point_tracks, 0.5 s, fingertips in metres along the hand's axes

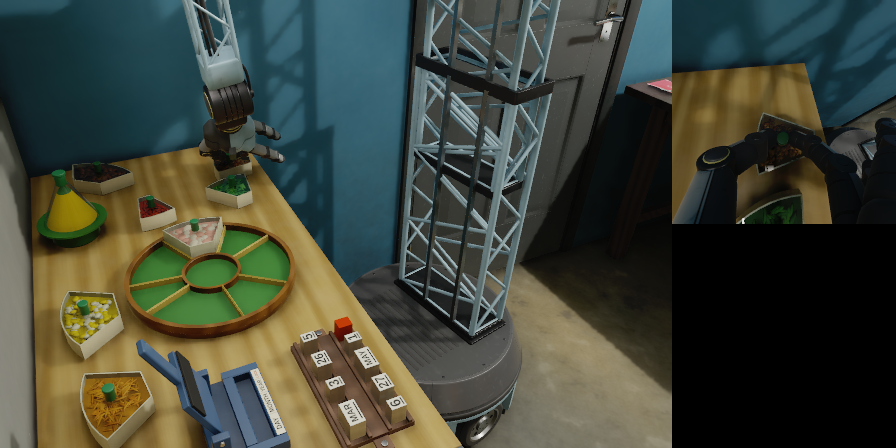R -258 -171 1404, -16 27 95, 97 -14 21, 11, tips 0 -20 175, 30 118 162, 0 14 178, -30 118 162. Camera 1525, 0 -83 -56
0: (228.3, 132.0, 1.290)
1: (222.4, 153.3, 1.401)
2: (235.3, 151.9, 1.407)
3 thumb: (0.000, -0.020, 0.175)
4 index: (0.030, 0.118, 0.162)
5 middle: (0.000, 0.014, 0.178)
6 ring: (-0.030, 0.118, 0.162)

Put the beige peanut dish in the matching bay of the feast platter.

0: (220.7, 115.3, 1.253)
1: (213.9, 139.0, 1.362)
2: (222.3, 137.7, 1.368)
3 thumb: (0.000, 0.000, 0.166)
4 index: (0.030, 0.103, 0.173)
5 middle: (0.000, -0.018, 0.161)
6 ring: (-0.030, 0.103, 0.173)
